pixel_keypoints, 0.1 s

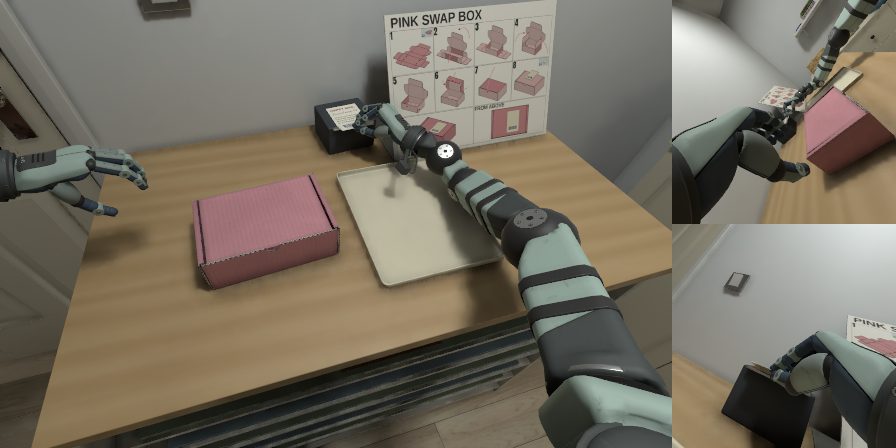R 48 -220 734, -82 0 58, -19 -94 -27, 0, tips 11 33 103, 17 39 105, 3 45 105, -10 47 101. L -310 -40 483, 43 39 81, -75 65 9, 50, tips 13 -8 105, 18 -71 105, 3 -71 105, -11 -71 102. Base. Head -14 49. Camera 497, 0 -66 -76

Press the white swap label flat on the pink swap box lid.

R575326468523350471522337470t507533479i498478486m501488493r500496498 L198386502277481502312431501t500500500i500500500m499500500r500500500 E500500
